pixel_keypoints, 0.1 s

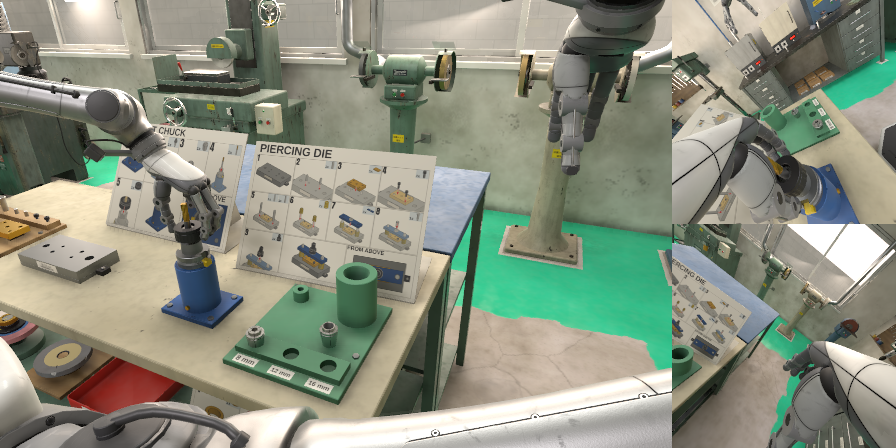R 253 -88 499, 3 90 44, 41 -41 81, 104, tips 9 -10 133, 25 112 135, 7 113 135, -11 113 131. L -276 9 840, 1 90 44, -97 -9 22, 56, tips 13 -15 134, 26 -87 136, 6 -87 136, -11 -44 71. Base. Camera 1400, -3 -90 -44

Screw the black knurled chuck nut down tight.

R748207501725406501724361501t500500500 L341414499331507485375502515t500501500i500499500r500500500 B500500500
